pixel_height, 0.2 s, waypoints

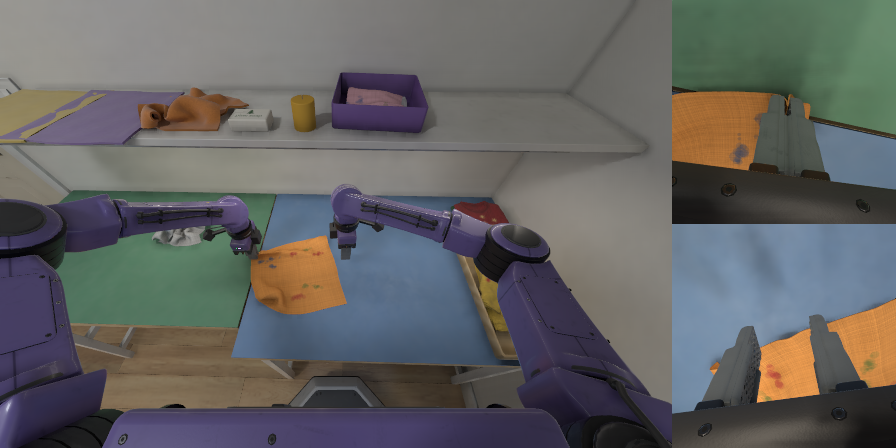R 28 592 392, 0 100 0, 5 0 -100, 42. L -275 636 400, 0 100 0, -3 0 100, 3. Base. Head 0 50. Camera 661, 0 77 64, 100 0 0

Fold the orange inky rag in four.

R331242054500486500500 L252254025500501499503 B500500500
